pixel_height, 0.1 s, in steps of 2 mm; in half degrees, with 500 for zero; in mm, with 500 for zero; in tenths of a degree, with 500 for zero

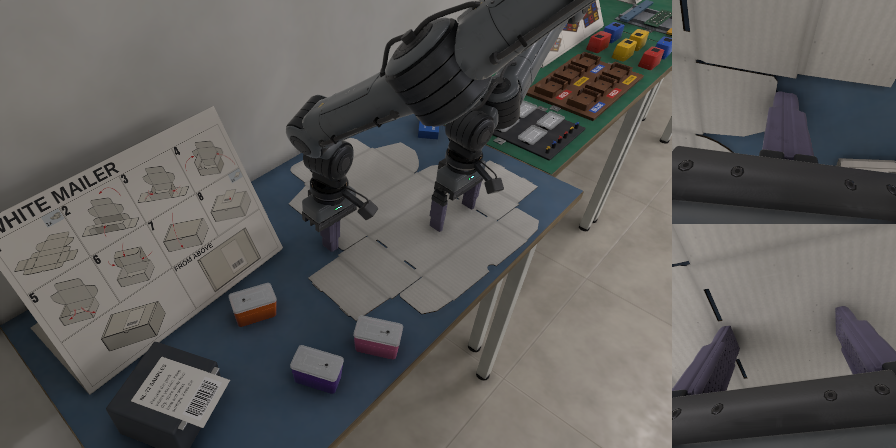R 245 748 838, 0 100 0, -75 0 -66, 94. L -11 750 752, 1 100 0, -75 0 -66, 0. Base. Camera 1563, 0 68 73, 100 0 0

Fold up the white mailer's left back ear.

R451215402500500500501 L331241406 B500500500
